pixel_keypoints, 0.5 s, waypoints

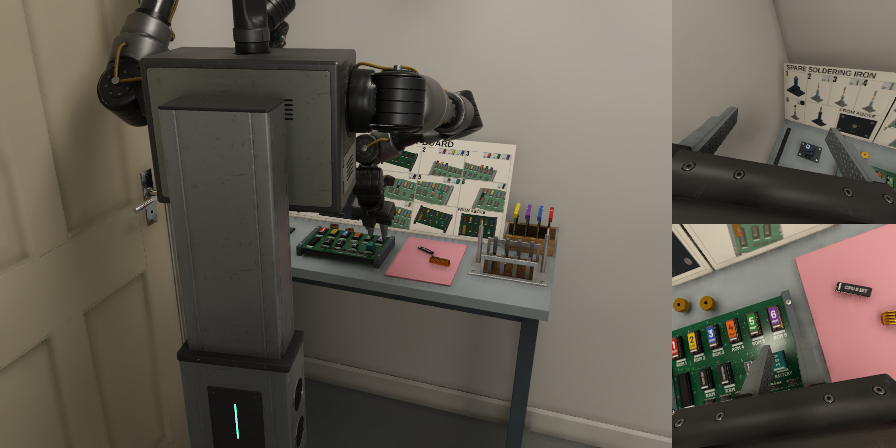R 115 24 1675, 17 62 76, 91 19 -37, 29. L -191 -407 1618, -16 25 96, 91 42 4, 110. Base. Camera 749, -1 -92 -39

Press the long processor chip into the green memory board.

R571464515567502519591517500 L431236500450287500406256500 B500500500
